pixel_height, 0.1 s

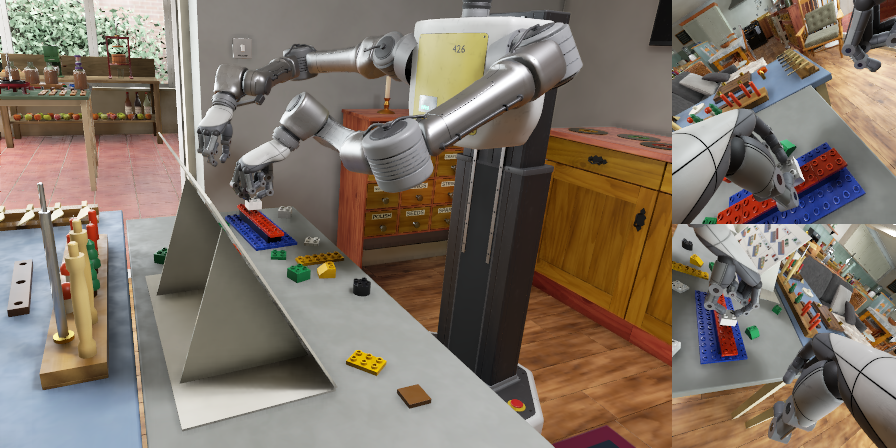R -293 300 1283, 0 100 0, -31 0 -95, 15, tips 16 28 122, 17 73 124, 7 47 80, -11 44 71. L -178 342 1126, -7 99 13, 88 0 47, 7, tips 17 -35 123, 19 -67 124, 7 -48 68, -11 -46 60. Base. Camera 414, 2 33 94, 100 -5 0

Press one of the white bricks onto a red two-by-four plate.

R218162114500500500499t500500500i500500500m500500500r500500499 L253198070500500501493t501488496i502513494m500501500r500500500 B500500500
